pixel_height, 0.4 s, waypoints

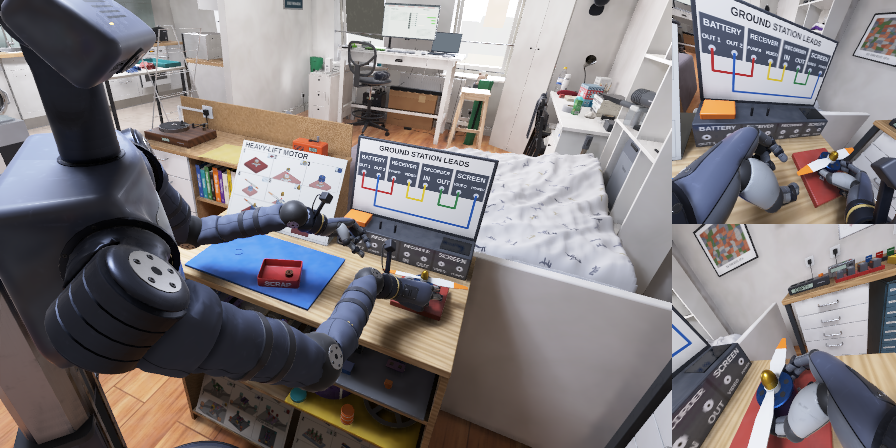R 277 666 806, 37 56 74, 89 0 -45, 51, tips 16 12 124, 24 77 126, 7 78 126, -10 43 56, -22 41 51. L 107 574 852, 70 62 -37, -47 0 -88, 19, tips 15 -23 124, 15 -71 125, 6 -43 74, -10 -40 66, -21 -39 59. Camera 712, 2 51 86, 100 -5 0

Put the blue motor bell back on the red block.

R422287044500500500505t499497500i500503500m500503500r500500500l501500500 L363247137t500500500i500500500m500500500r500500500l501499500
